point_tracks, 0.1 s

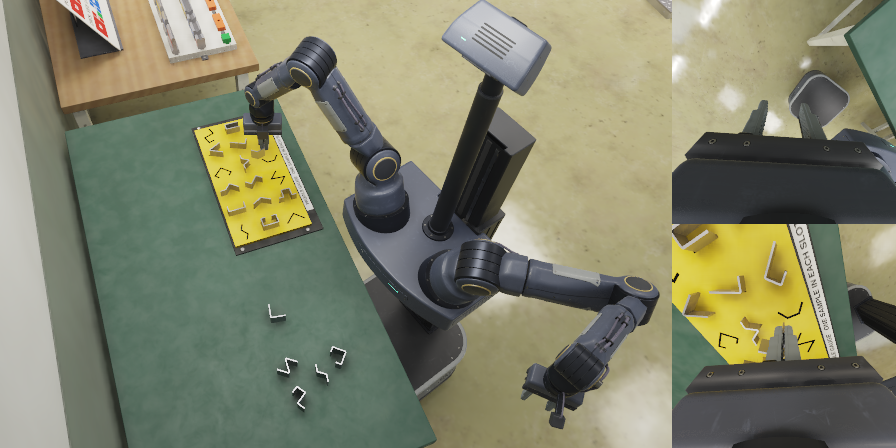R -220 -241 1773, -6 54 84, 100 -1 8, 2. L 447 390 1281, -6 54 84, -91 -38 18, 45. Base. Camera 1457, 6 -54 -84
0: (261.4, 117.2, 1.672)
1: (259.6, 144.4, 1.772)
2: (266.9, 144.4, 1.774)
10: (557.3, 382.2, 1.180)
11: (522.3, 392.4, 1.287)
12: (551.0, 405.2, 1.275)
base: (0.000, 0.000, 0.000)

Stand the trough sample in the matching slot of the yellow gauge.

0: (267.4, 115.0, 1.679)
1: (265.6, 141.8, 1.780)
2: (272.1, 142.5, 1.780)
10: (557.3, 382.3, 1.180)
11: (522.3, 392.5, 1.287)
12: (551.0, 405.3, 1.275)
